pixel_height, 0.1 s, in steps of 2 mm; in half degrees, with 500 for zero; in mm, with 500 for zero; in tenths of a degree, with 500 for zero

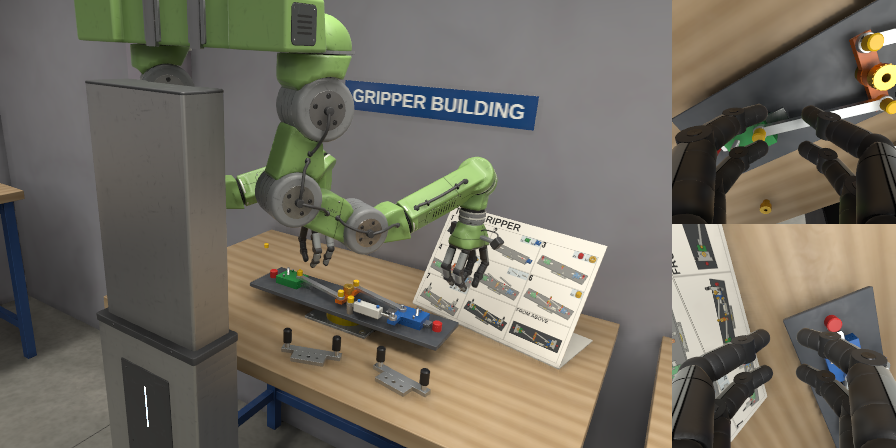R 323 525 1174, -1 100 0, -80 0 -60, 23, tips 19 -19 147, 18 19 147, -18 19 147, -18 -19 146. L -32 549 1337, 0 100 -1, 46 -1 -89, 29, tips 18 22 146, 18 -22 147, -18 -22 147, -18 22 147. Base. Camera 1534, 1 32 95, 100 -4 0

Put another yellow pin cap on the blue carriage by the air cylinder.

R462280505500500500501t500500500i500500500m500500500r500500500 L307251492501486501501t500500500i500500500m500500500r500500500 B500500500
